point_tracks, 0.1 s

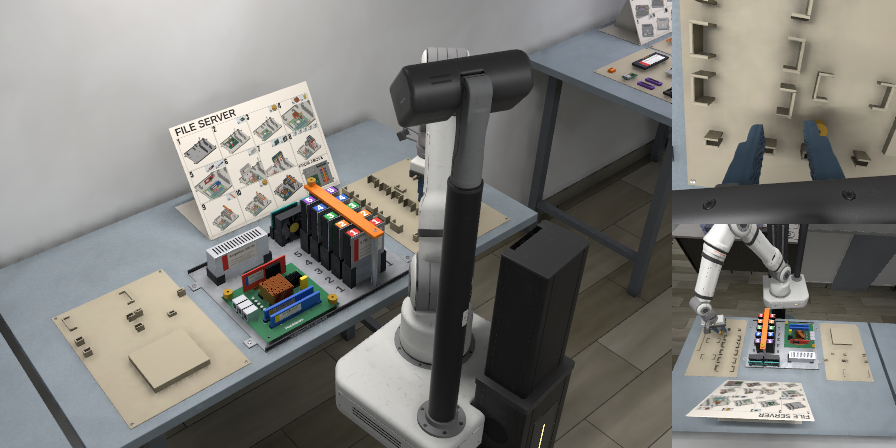R 235 -77 2003, 1 81 59, 61 -47 63, 34. Base. Camera 1208, -1 -80 -59
0: (428.9, 153.4, 1.932)
1: (420.4, 198.0, 1.986)
2: (431.5, 188.7, 2.020)
base: (0.000, 0.000, 0.000)

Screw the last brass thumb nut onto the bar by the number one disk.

0: (440.9, 156.7, 1.947)
1: (434.0, 201.5, 1.999)
2: (441.3, 191.1, 2.037)
